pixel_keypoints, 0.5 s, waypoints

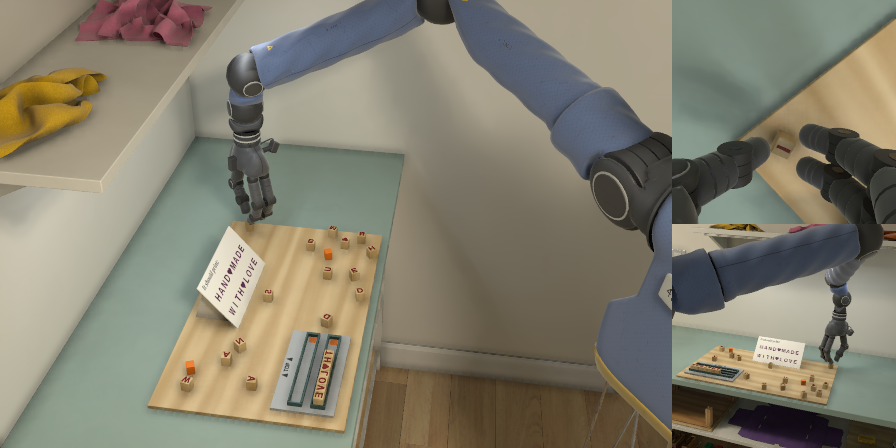R -198 -33 1915, -1 84 54, 63 43 -65, 22, tips 0 -23 176, 15 22 178, -15 22 179. Base. Camera 1920, 1 -82 -57

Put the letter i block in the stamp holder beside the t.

R412422506411485504419494507t500505500i500496500m500494499 B500500500
